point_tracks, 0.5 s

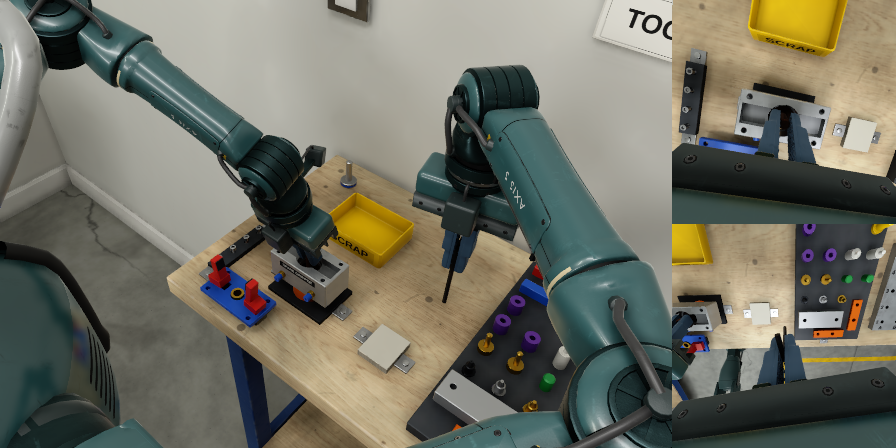R 140 40 660, -3 73 68, 88 34 -33, 4. L -40 43 842, 18 52 83, 77 46 -45, 11. Base. Camera 707, 2 -72 -69
0: (474.9, 176.0, 0.578)
1: (444.9, 253.4, 0.664)
2: (464.7, 260.8, 0.656)
10: (288.6, 208.0, 0.743)
11: (316.2, 257.1, 0.836)
12: (300.6, 247.1, 0.849)
base: (0.000, 0.000, 0.000)

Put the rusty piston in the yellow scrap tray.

0: (474.8, 175.8, 0.578)
1: (446.4, 253.8, 0.663)
2: (463.0, 260.0, 0.657)
10: (288.1, 199.2, 0.732)
11: (313.3, 248.2, 0.828)
12: (303.2, 241.7, 0.837)
